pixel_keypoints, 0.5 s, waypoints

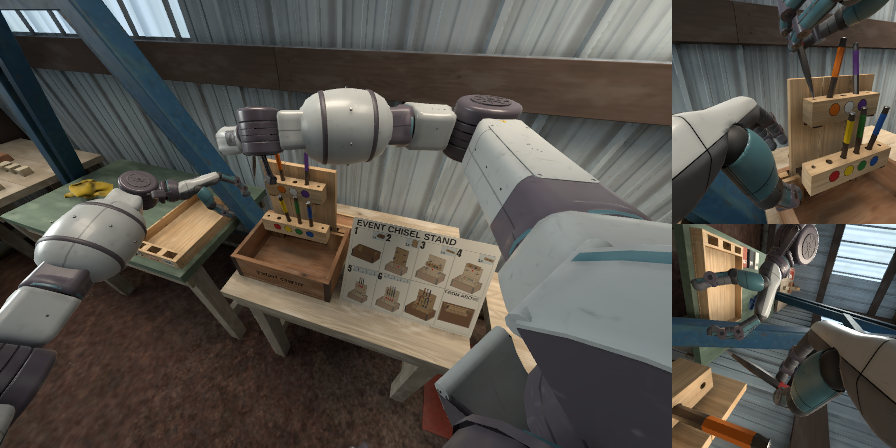R -251 -237 664, 5 -33 94, -100 -3 5, 7, tips 22 43 153, 30 71 154, 6 70 154. L -336 -73 763, 63 52 57, -37 85 -37, 69, tips 21 -13 153, 30 -102 154, 6 -103 154. Base. Head -32 44. Camera 734, 0 -72 -69

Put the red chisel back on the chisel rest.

R419304567434339567429338564t500511497i500494498m501496498 L367433500393485497409449502t500500500i500500500m500499500 B500500500
